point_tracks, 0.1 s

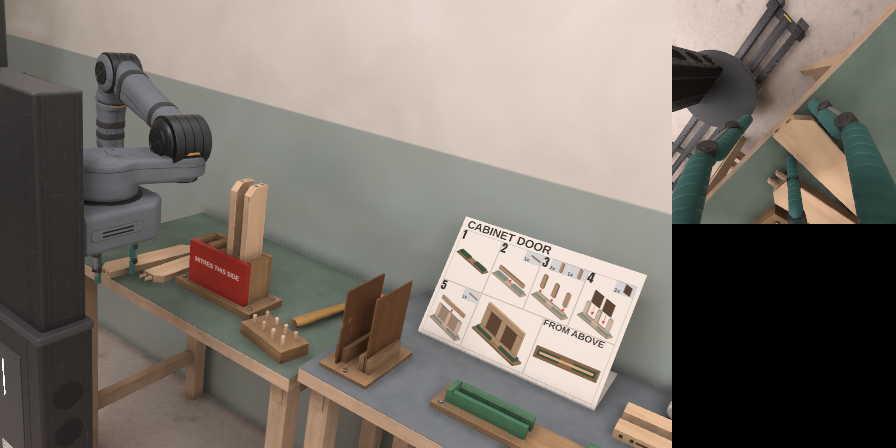R -599 125 1686, -12 93 35, -74 -32 59, 97. Base. Camera 1503, 12 -93 -34
0: (108.6, 228.3, 1.644)
1: (120.6, 278.6, 1.651)
2: (97.2, 262.5, 1.721)
base: (0.000, 0.000, 0.000)

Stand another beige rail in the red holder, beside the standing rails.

0: (116.3, 226.6, 1.661)
1: (128.1, 276.4, 1.667)
2: (104.8, 260.6, 1.737)
